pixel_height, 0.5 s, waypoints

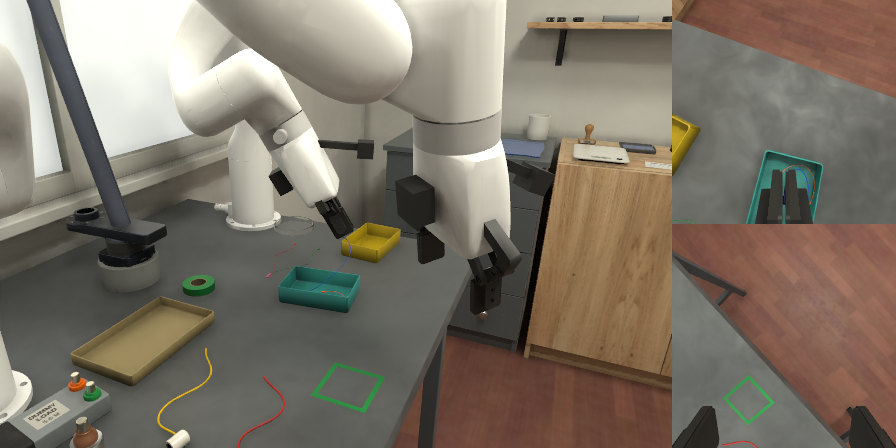R 127 240 465, 13 98 16, 38 10 -92, 89. L 5 289 737, 49 87 -2, -5 0 -100, 2. Camera 427, 0 37 93, 100 -1 0

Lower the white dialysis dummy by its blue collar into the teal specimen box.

L337220138500500500498
